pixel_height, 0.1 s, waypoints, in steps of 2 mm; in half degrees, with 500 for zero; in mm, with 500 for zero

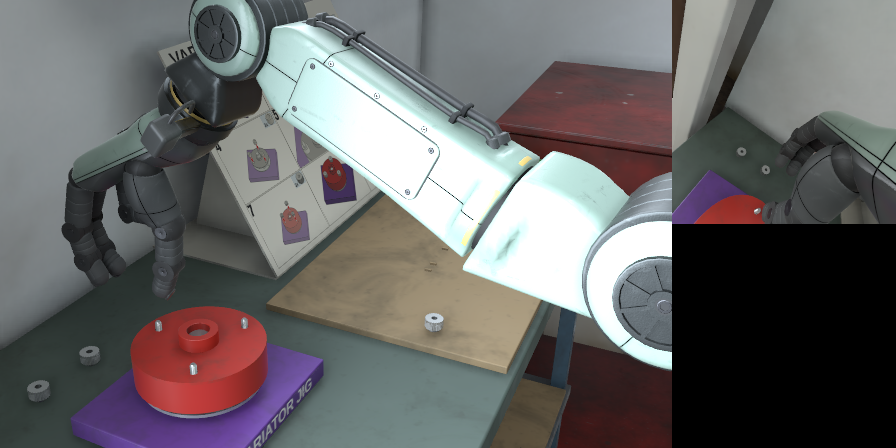R -186 349 630, -1 100 0, -89 -1 46, 46, tips 20 23 149, 31 88 150, 8 88 150, -13 48 80. Camera 1278, 0 43 90, 100 0 0

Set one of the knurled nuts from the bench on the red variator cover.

R096267460501496502489t500506500i500496500m500494500r500500499
